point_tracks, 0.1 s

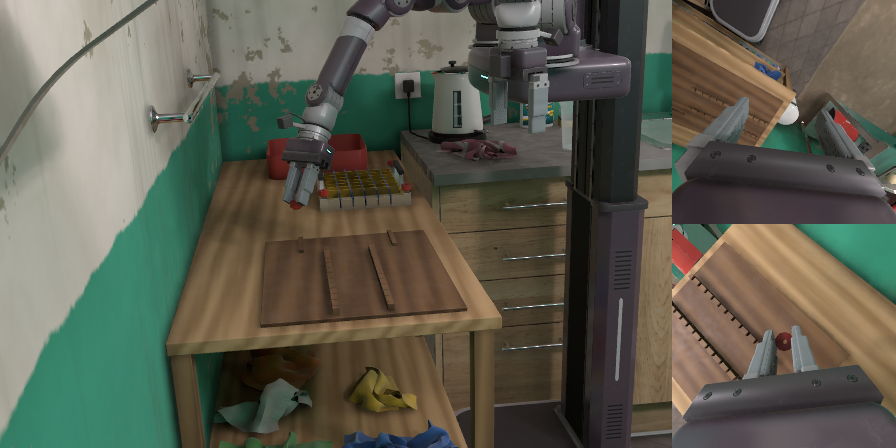R -83 -54 1626, -26 94 -20, -84 -12 54, 24. L 307 -175 1337, 6 95 31, 41 25 -88, 94. Base. Camera 571, -6 -95 -30
0: (310.3, 143.3, 1.650)
1: (303.4, 198.1, 1.614)
2: (286.3, 196.0, 1.638)
10: (516.7, 48.0, 1.300)
11: (537.6, 124.9, 1.287)
12: (496.4, 115.5, 1.387)
base: (0.000, 0.000, 0.000)

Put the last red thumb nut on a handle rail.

0: (311.0, 141.1, 1.674)
1: (302.1, 194.9, 1.641)
2: (288.4, 193.1, 1.660)
10: (516.5, 47.6, 1.301)
11: (537.4, 124.4, 1.288)
12: (496.2, 115.1, 1.388)
